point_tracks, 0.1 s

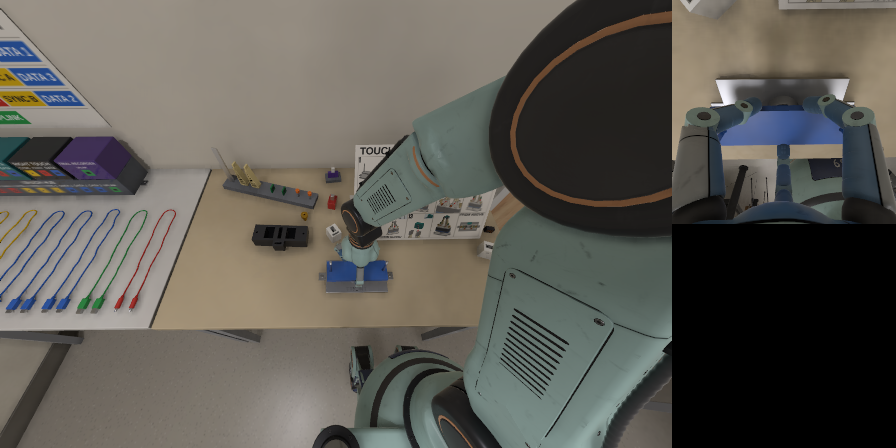R 60 116 648, 1 55 83, 87 41 -28, 64, tips 0 -37 146, 31 15 145, -42 23 147. Base. Head 0 58. Camera 666, 0 -53 -85
0: (359.4, 243.8, 0.548)
1: (343.3, 257.2, 0.659)
2: (369.5, 270.5, 0.636)
3: (0.000, -0.037, 0.146)
4: (0.031, 0.015, 0.145)
5: (-0.042, 0.023, 0.147)
base: (0.000, 0.000, 0.000)
head: (-0.002, 1.012)

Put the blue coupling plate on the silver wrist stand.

0: (359.3, 244.3, 0.550)
1: (345.5, 258.7, 0.660)
2: (366.9, 269.6, 0.640)
3: (0.000, -0.034, 0.145)
4: (0.027, 0.016, 0.145)
5: (-0.033, 0.017, 0.146)
